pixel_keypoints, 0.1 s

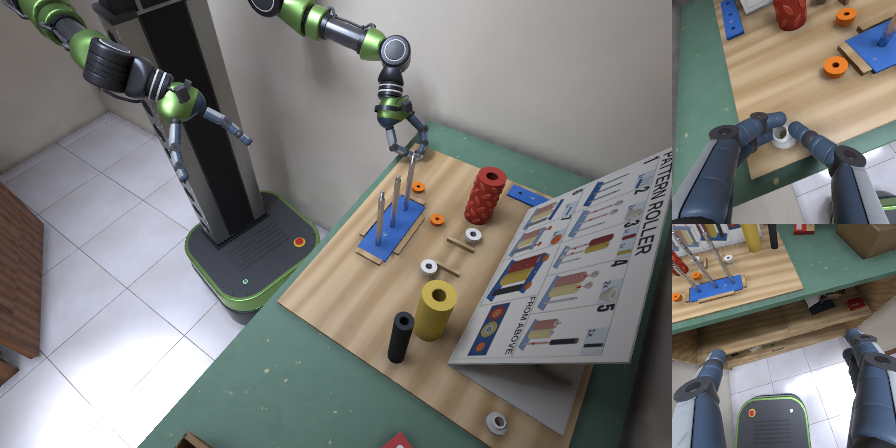R -243 -136 769, 50 84 22, -73 55 -41, 126, tips 0 -75 146, 12 74 147, -12 74 147. L 203 -183 969, 53 82 22, -83 55 -7, 8, tips 0 13 144, 12 -6 143, -12 -18 147. Base. Camera 687, -4 -62 -78

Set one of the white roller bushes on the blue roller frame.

R343316500 L555328500575394500582387500t500494498i500497501m500510497
